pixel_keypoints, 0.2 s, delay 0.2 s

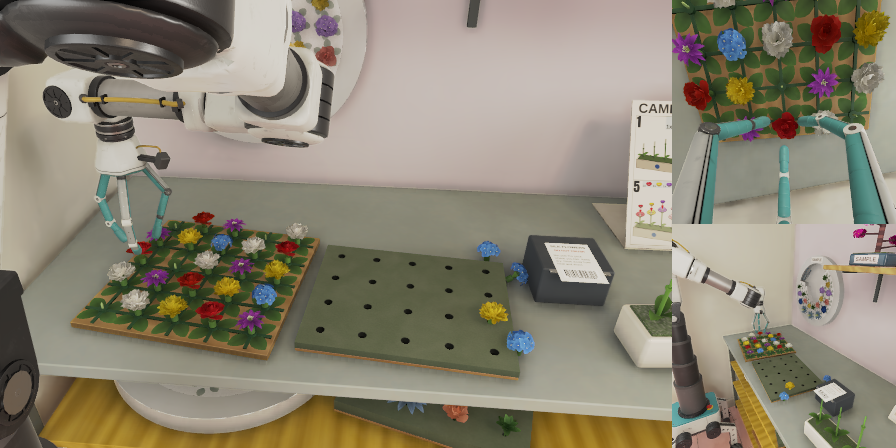R -363 28 978, -1 86 52, -74 34 -58, 49, tips 0 -31 200, 26 15 200, -27 16 199. Base. Camera 604, 1 -86 -52

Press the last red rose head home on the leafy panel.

R290432495314513488291526503t500511500i492495500m508495500 B500500500
